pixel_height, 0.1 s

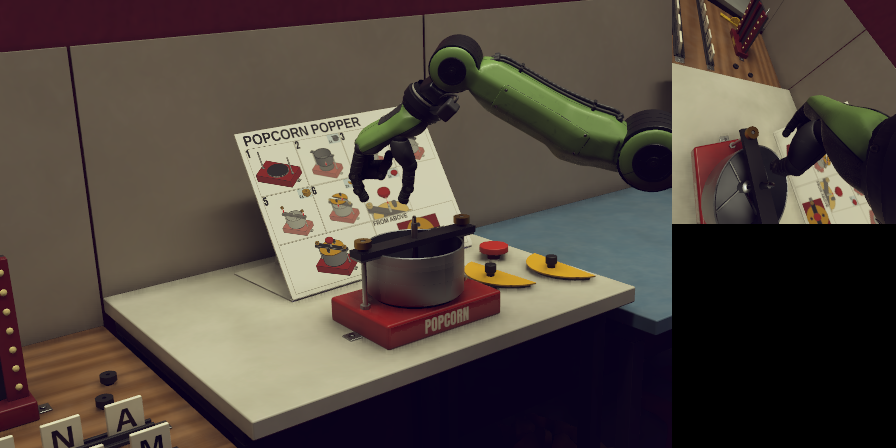R 54 321 1238, 1 98 20, -98 -3 22, 27, tips 15 18 125, 15 76 125, 6 43 74, -10 40 66. Base. Camera 528, -1 28 96, 100 5 0

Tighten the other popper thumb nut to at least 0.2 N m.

R368207192505485500501t500499500i500500501m500500500r500500500 B500500500
